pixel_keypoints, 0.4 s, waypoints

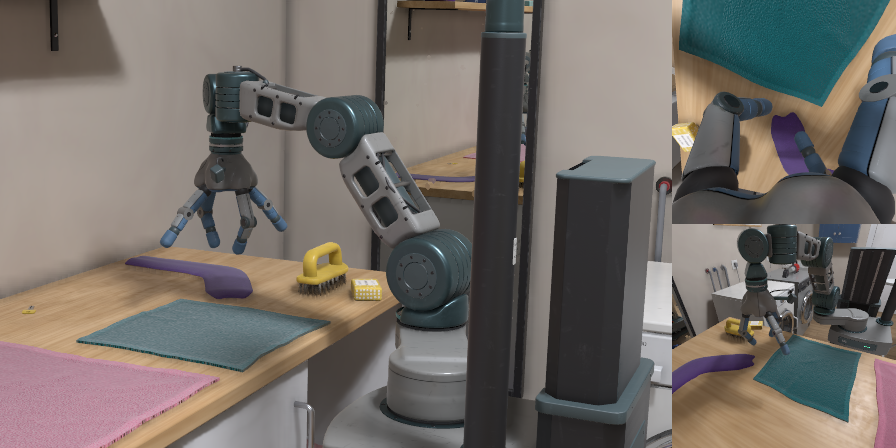R -194 31 1985, -2 98 18, -66 -14 74, 51, tips 0 -34 157, 124 0 138, 0 35 158, -124 0 138. Camera 515, 2 -98 -18

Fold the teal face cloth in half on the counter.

R358450498360555495357544500t500501499i500500501m500498500r500500501
